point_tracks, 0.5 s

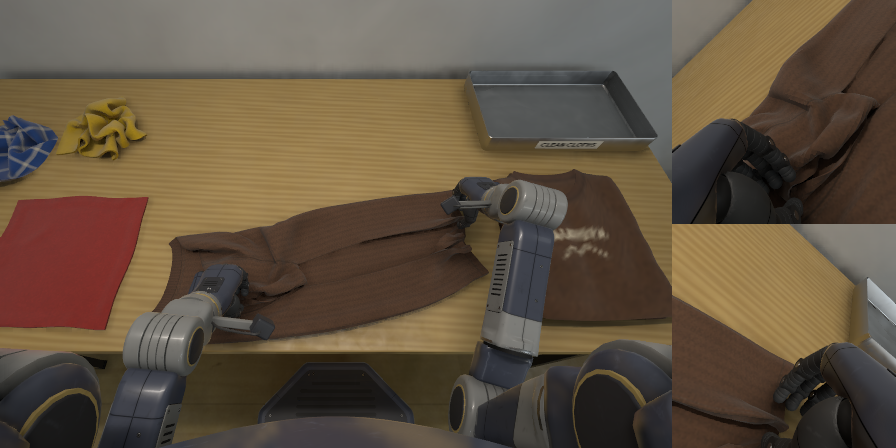R 268 -20 715, 0 50 87, 0 -87 50, 28, tips 15 25 124, 21 68 125, 4 68 125, -13 69 122, -28 71 109. L -180 143 619, 0 50 87, -1 87 -50, 17, tips 16 -34 122, 21 -64 125, 4 -67 125, -12 -64 122, -28 -67 109. Base. Head 0 60. Camera 1449, 0 -50 -87
0: (479.5, 179.8, 0.611)
1: (460.6, 223.4, 0.703)
2: (456.4, 204.4, 0.727)
3: (0.015, 0.025, 0.124)
4: (0.021, 0.068, 0.125)
5: (0.004, 0.068, 0.125)
6: (-0.013, 0.069, 0.122)
7: (-0.028, 0.071, 0.109)
10: (219.4, 276.4, 0.515)
11: (237.3, 309.1, 0.609)
12: (240.3, 289.9, 0.628)
13: (0.016, -0.034, 0.122)
14: (0.021, -0.064, 0.125)
15: (0.004, -0.067, 0.125)
16: (-0.012, -0.064, 0.122)
17: (-0.028, -0.067, 0.109)
base: (0.000, 0.000, 0.000)
head: (0.000, 1.050)

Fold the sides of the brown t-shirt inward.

0: (476.4, 185.4, 0.626)
1: (458.2, 227.3, 0.718)
2: (454.2, 208.6, 0.742)
4: (0.021, 0.069, 0.125)
7: (-0.027, 0.070, 0.109)
10: (222.7, 280.1, 0.528)
11: (239.3, 313.8, 0.621)
12: (242.9, 290.5, 0.643)
13: (0.015, -0.027, 0.124)
14: (0.021, -0.067, 0.125)
16: (-0.012, -0.068, 0.122)
17: (-0.027, -0.070, 0.109)
head: (-0.001, 1.051)
